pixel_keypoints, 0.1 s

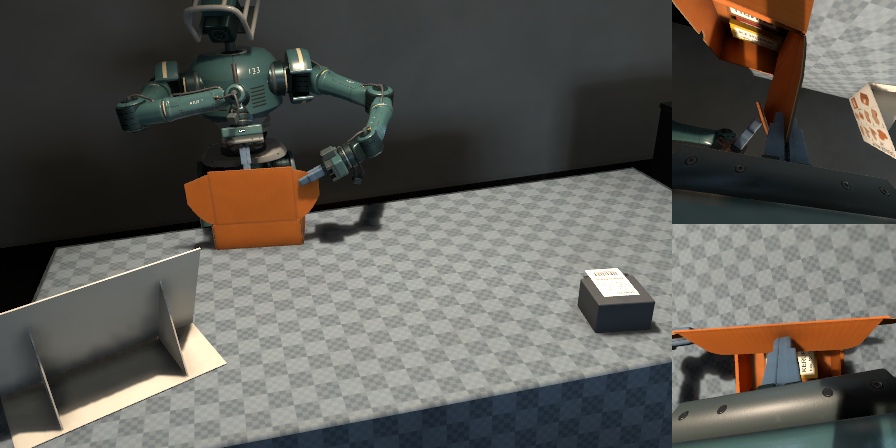R -244 -147 1768, 13 99 0, -98 13 -12, 0. L -90 -120 1758, -88 47 7, 17 44 -88, 2. Base. Camera 853, -6 -90 -44

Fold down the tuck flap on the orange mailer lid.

R406371495418434496407436495 L506402499467435502467432498 B500500500
